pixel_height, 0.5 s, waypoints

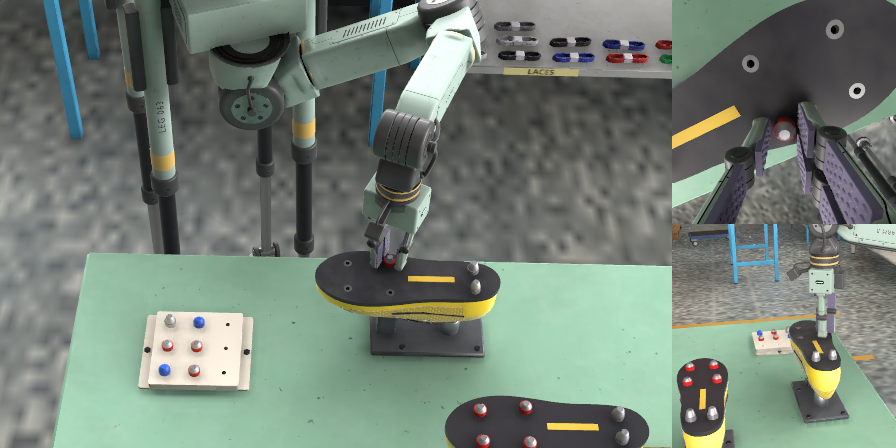R 128 1303 1069, 0 100 0, -89 0 45, 21. Base. Camera 1460, 3 76 65, 100 -4 0

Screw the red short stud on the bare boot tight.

R390253156500375500500 B500500500
